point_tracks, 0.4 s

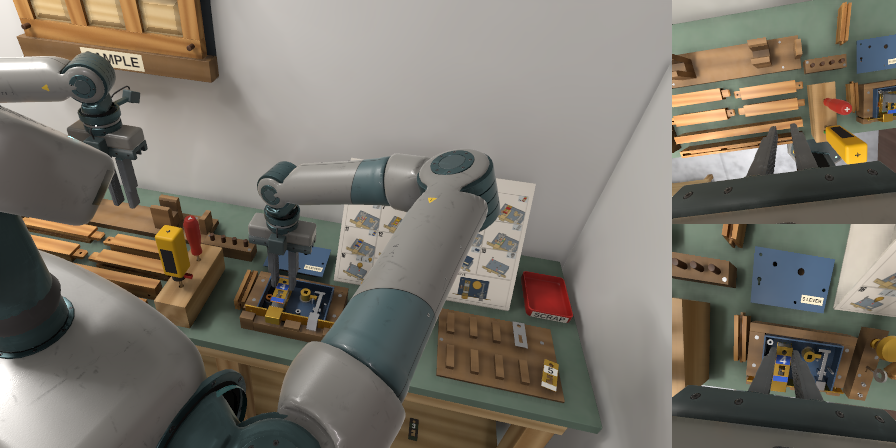R -115 127 986, -6 77 63, 98 18 -13, 27. L -439 -51 930, -5 78 63, 98 17 -13, 24. Base. Camera 805, 5 -77 -64
0: (281.9, 240.0, 0.909)
1: (272.7, 278.4, 0.989)
2: (293.3, 282.5, 0.983)
10: (109.7, 147.9, 0.855)
11: (134.8, 200.2, 0.927)
12: (115.3, 196.8, 0.933)
base: (0.000, 0.000, 0.000)

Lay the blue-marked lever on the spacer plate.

0: (281.9, 241.6, 0.913)
1: (273.8, 280.3, 0.991)
2: (292.3, 283.9, 0.986)
10: (109.7, 148.0, 0.855)
11: (134.8, 200.3, 0.928)
12: (115.3, 196.8, 0.933)
base: (0.000, 0.000, 0.001)
